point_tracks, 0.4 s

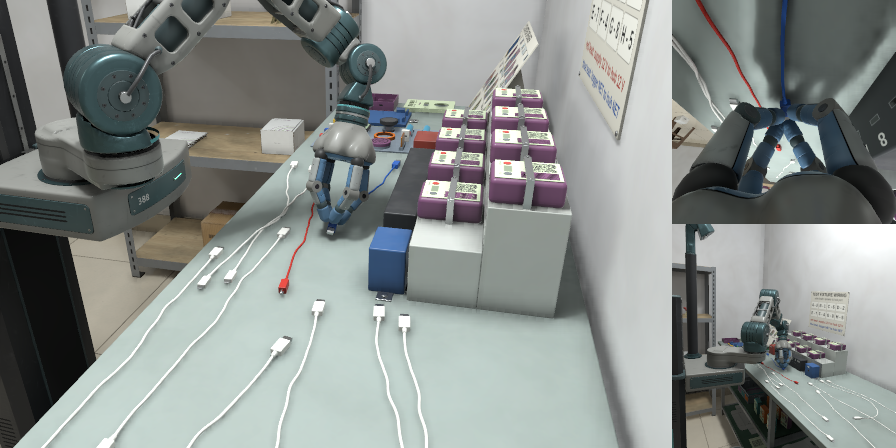R -7 -19 1035, -20 98 5, 53 16 -83, 2, tips 0 -11 157, 19 0 158, 0 9 157, -10 0 157. Base. Camera 1276, -1 -90 -44
0: (344.8, 145.3, 1.028)
1: (327.7, 211.5, 1.044)
2: (334.1, 213.2, 1.026)
3: (0.000, -0.011, 0.157)
4: (0.019, 0.000, 0.158)
5: (0.000, 0.009, 0.157)
6: (-0.010, 0.000, 0.157)
base: (0.000, 0.000, 0.000)

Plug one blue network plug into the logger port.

0: (335.6, 132.9, 1.001)
1: (322.1, 202.0, 1.012)
2: (329.3, 203.1, 0.997)
3: (0.000, -0.004, 0.153)
4: (0.004, 0.000, 0.151)
5: (0.000, -0.002, 0.150)
6: (0.002, 0.000, 0.150)
